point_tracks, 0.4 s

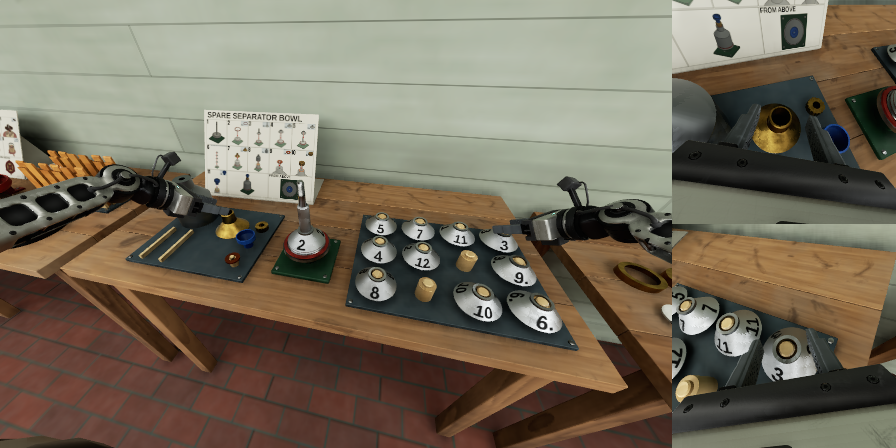R 454 6 593, -30 5 95, 92 -24 30, 56. L -327 -49 619, 50 14 85, 76 41 -51, 60. Camera 444, 0 -78 -63
0: (564.0, 222.9, 0.479)
1: (496.2, 228.9, 0.582)
2: (516.1, 221.9, 0.605)
10: (167.0, 194.4, 0.517)
11: (223.8, 210.8, 0.599)
12: (209.8, 200.2, 0.639)

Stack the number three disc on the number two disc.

0: (561.4, 225.6, 0.484)
1: (494.7, 231.3, 0.587)
2: (514.7, 224.1, 0.610)
10: (166.9, 194.4, 0.516)
11: (223.7, 210.8, 0.598)
12: (209.7, 200.2, 0.639)
